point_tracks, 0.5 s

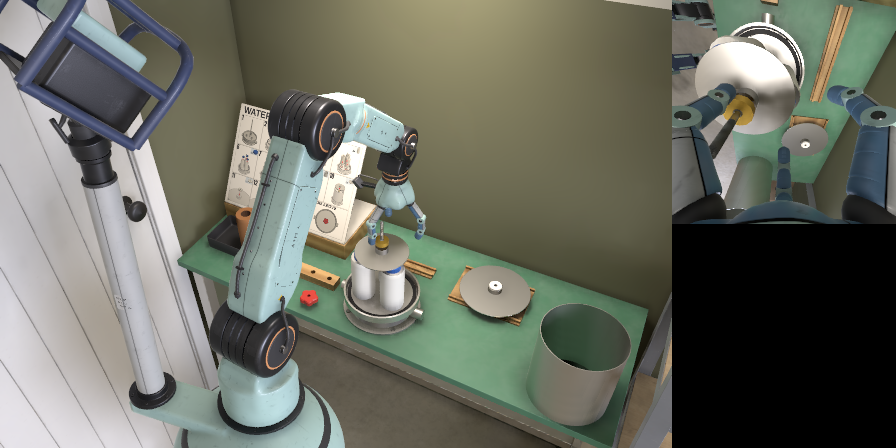R 139 10 1465, 4 76 65, 80 -42 44, 110, tips 0 -66 146, 53 31 146, -53 30 147. Base. Camera 1203, -5 -75 -65
0: (393.6, 187.6, 1.387)
1: (371.8, 238.7, 1.437)
2: (412.3, 216.0, 1.494)
3: (0.000, -0.066, 0.146)
4: (0.053, 0.031, 0.146)
5: (-0.053, 0.030, 0.147)
base: (0.000, 0.000, 0.000)

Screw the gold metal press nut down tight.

0: (409.7, 187.5, 1.385)
1: (388.2, 238.3, 1.437)
2: (427.1, 215.9, 1.491)
3: (0.000, -0.059, 0.147)
5: (-0.053, 0.031, 0.147)
